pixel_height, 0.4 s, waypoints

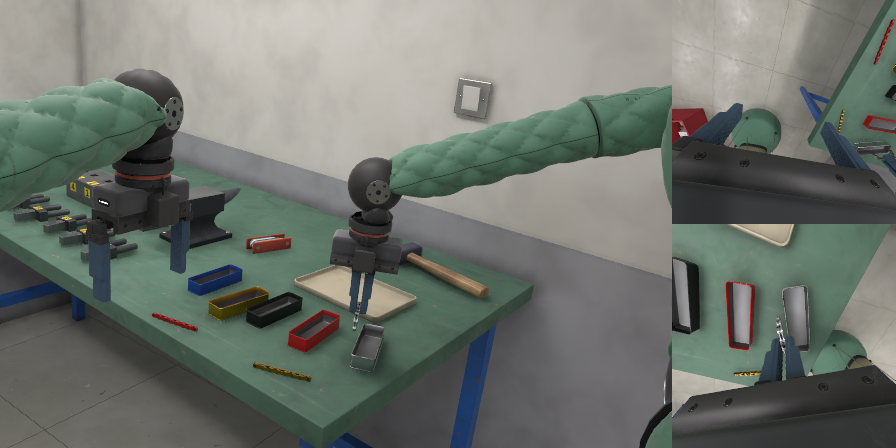R 87 450 947, -1 100 0, 99 1 -13, 6. L -208 329 714, 0 100 0, 53 0 85, 110. Camera 540, 3 31 95, 99 -11 0

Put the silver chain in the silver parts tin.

R373312077500509499494 L140275211500500500500
